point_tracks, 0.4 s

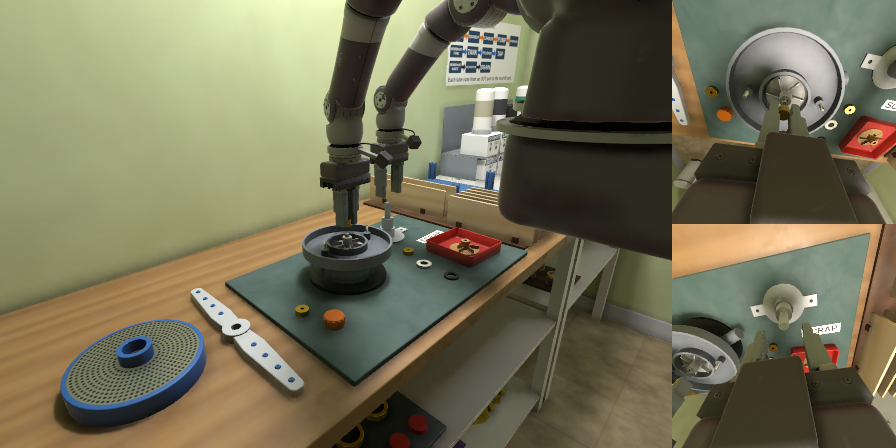R 137 -88 947, 3 94 35, 74 -26 62, 50. L 22 -10 759, 3 94 34, 74 -25 62, 16. Base. Camera 1266, -3 -93 -36
0: (388.6, 142.2, 0.905)
1: (378.6, 191.8, 0.925)
2: (396.2, 186.4, 0.969)
10: (344.3, 160.5, 0.718)
11: (351.7, 216.0, 0.770)
12: (339.1, 220.2, 0.748)
base: (0.000, 0.000, 0.000)

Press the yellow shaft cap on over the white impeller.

0: (388.7, 146.0, 0.908)
1: (378.6, 195.3, 0.929)
2: (396.2, 189.6, 0.973)
10: (344.6, 165.7, 0.723)
11: (350.5, 220.8, 0.773)
12: (341.2, 224.1, 0.756)
